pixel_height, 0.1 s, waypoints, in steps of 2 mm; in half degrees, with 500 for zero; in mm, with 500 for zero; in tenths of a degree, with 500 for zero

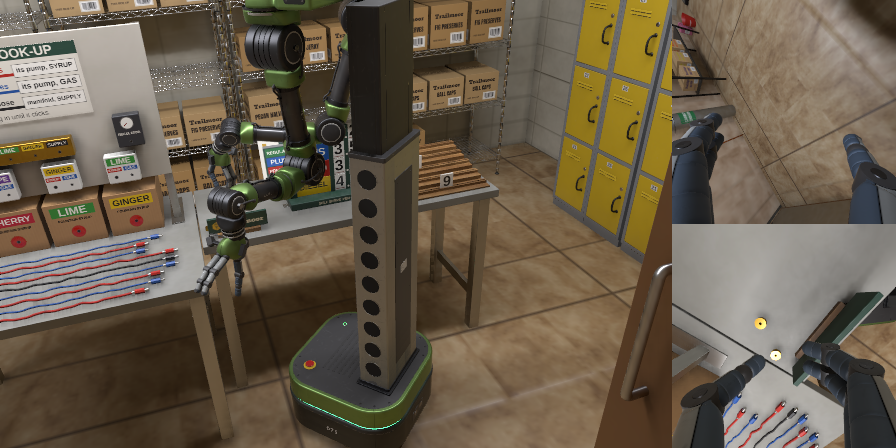R -469 857 1842, -5 100 0, 84 4 -55, 40, tips 0 -29 145, 12 28 146, -12 28 147. L -349 842 1166, -31 81 -50, 43 59 69, 126, tips 0 75 145, 12 -74 147, -12 -74 147. Base. Camera 1760, -3 49 87, 100 6 0

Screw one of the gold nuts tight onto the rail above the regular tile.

R221185452500501500499t500500500i500500500m500501500 L221289460500500500500 B533521500
